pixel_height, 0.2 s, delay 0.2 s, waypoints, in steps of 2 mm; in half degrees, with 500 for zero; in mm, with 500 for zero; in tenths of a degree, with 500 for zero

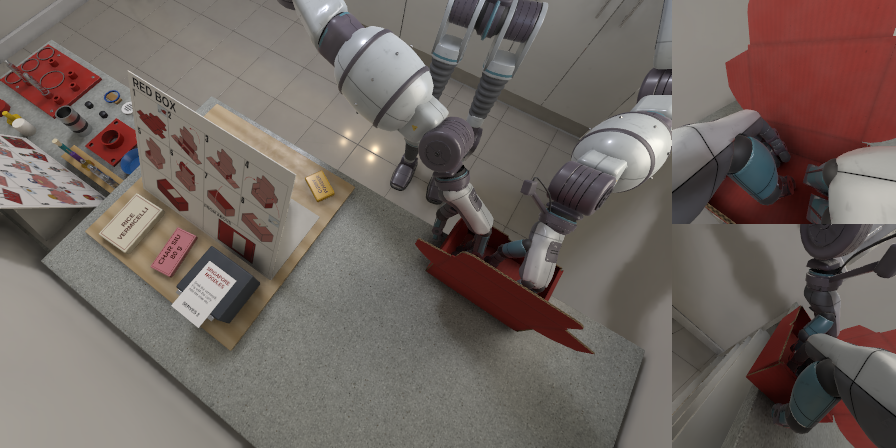R 250 739 249, -23 93 -30, 79 0 -61, 35, tips 22 30 152, 29 87 154, 6 84 154. L 327 741 165, -49 87 -7, -5 6 100, 24, tips 21 -36 153, 30 -80 154, 6 -80 154. Base. Camera 1620, -2 93 37, 100 2 0

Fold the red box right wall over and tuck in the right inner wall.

R447241441500500500482t500505499i500496500m500496499 L486279435502500500505t500500500i500501500m499490505 B500500500
